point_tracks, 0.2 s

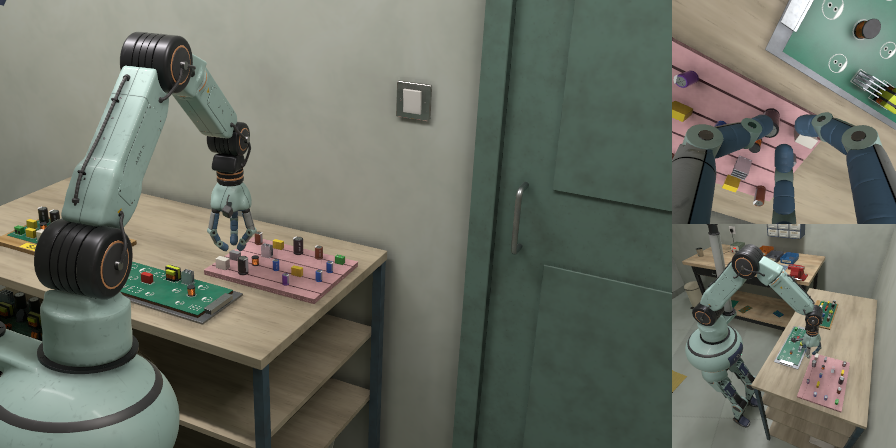R -234 43 1932, -1 92 40, -88 -20 43, 23, tips 0 -20 146, 17 10 146, -17 10 146. Base. Camera 918, 1 -92 -40
0: (230.0, 193.0, 1.884)
1: (240.0, 244.0, 1.923)
2: (224.2, 240.1, 1.941)
3: (0.000, -0.020, 0.146)
4: (0.017, 0.010, 0.146)
5: (-0.017, 0.010, 0.146)
base: (0.000, 0.000, 0.000)

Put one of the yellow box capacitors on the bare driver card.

0: (254.6, 192.4, 1.889)
1: (264.7, 243.2, 1.928)
2: (248.5, 239.4, 1.947)
5: (-0.018, 0.010, 0.146)
